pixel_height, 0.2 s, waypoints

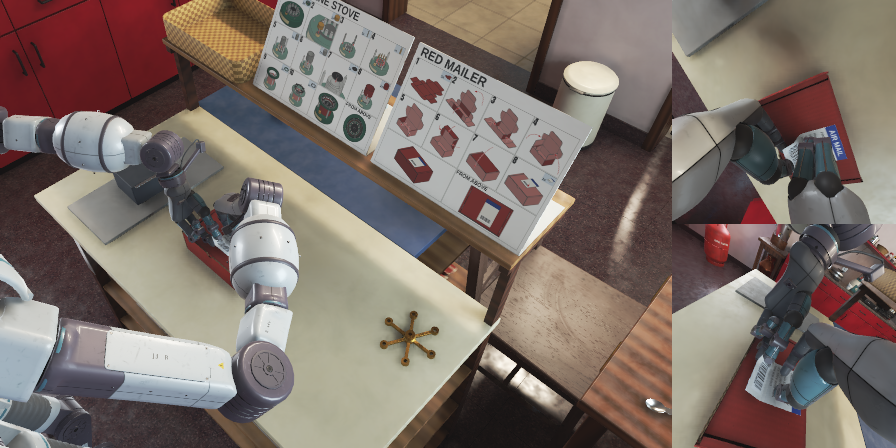R -263 1207 995, -1 100 1, -66 -1 76, 7, tips 22 39 153, 24 78 155, 9 54 93. L -318 1191 973, 67 51 -55, 53 -84 -13, 5, tips 22 -40 153, 23 -77 155, 9 -54 93. Base. Camera 1302, 0 76 65, 100 0 0

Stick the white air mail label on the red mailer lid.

R235235087501500500501t501498501i499500500m500500500 L210236112499500501499t500499500i500502499m500500499 B499499500
